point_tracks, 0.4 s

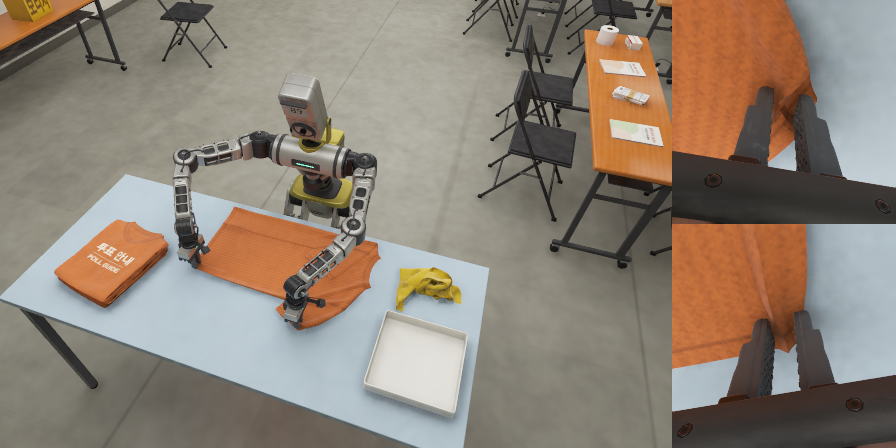R -551 156 1805, -1 69 72, -32 68 -66, 17. L -134 349 1623, -1 70 71, -33 67 -66, 17. Base. Camera 1430, 1 -69 -72
0: (188.9, 242.3, 1.718)
1: (197.9, 259.0, 1.817)
2: (193.1, 265.9, 1.793)
10: (295.6, 301.9, 1.537)
11: (295.2, 325.7, 1.610)
12: (299.2, 317.2, 1.635)
base: (0.000, 0.000, 0.000)

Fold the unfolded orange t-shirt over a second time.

0: (189.3, 242.2, 1.721)
1: (198.0, 259.3, 1.819)
2: (193.7, 265.4, 1.797)
10: (295.8, 302.1, 1.540)
11: (295.8, 325.3, 1.615)
12: (299.4, 317.7, 1.637)
